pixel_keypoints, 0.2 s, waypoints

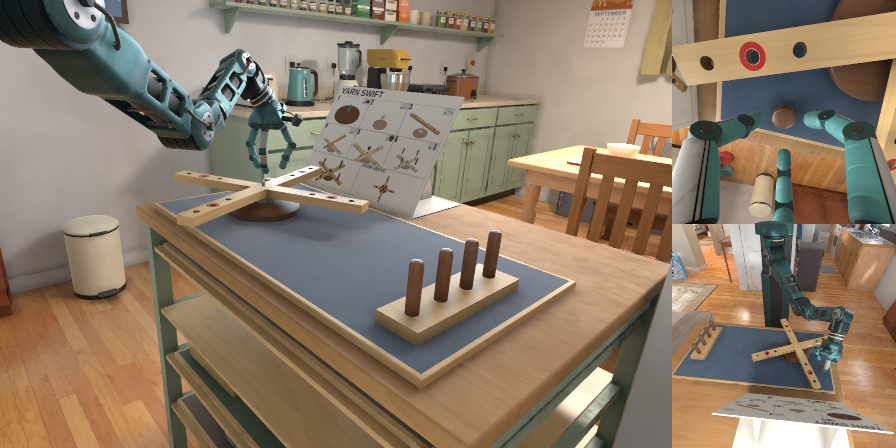R -170 -150 1152, -4 94 34, -89 12 -43, 55, tips 0 -36 152, 31 18 152, -31 18 153. Base. Camera 332, 4 -94 -34

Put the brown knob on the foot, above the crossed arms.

R432338501446409500418412500t500500500i500500500m500500500 B500500500
